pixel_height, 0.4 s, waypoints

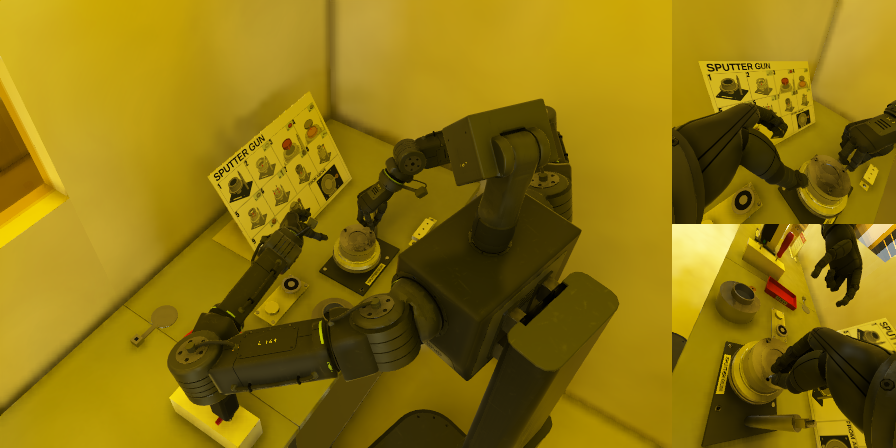R 92 1098 978, 0 100 0, -90 0 -44, 0, tips 12 31 105, 20 43 106, 5 46 106, -8 35 51, -18 33 47. L -48 1018 898, 63 64 43, 56 0 -83, 65, tips 13 -1 105, 20 -78 106, 6 -78 105, -8 -34 56, -18 -33 50. Base. Camera 1249, 0 75 66, 100 0 0

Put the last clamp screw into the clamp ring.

R371224145495500504499t500506498i499498499m500496499r500500500l500500500 L313226232t500500500i500500500m500500500r500500499l500500500 B500500500
